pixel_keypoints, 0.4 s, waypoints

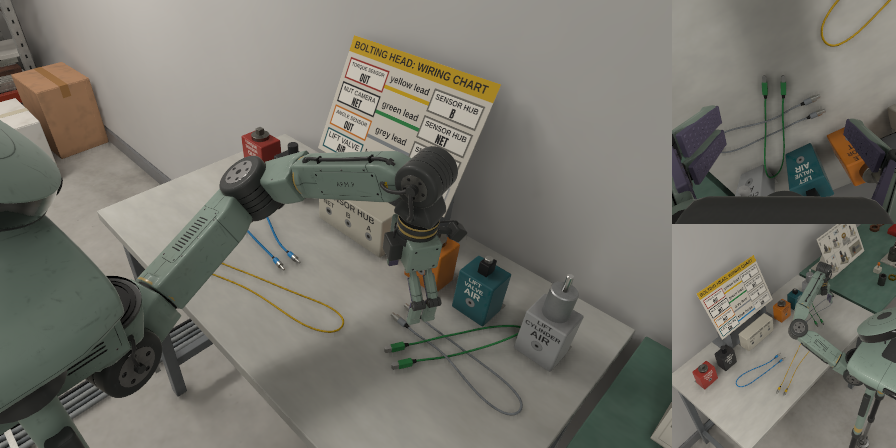R 121 116 861, -3 74 67, -26 -65 71, 120. Base. Camera 801, 1 -78 -62

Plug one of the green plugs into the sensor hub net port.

R576537516577641533557577499 B500500500
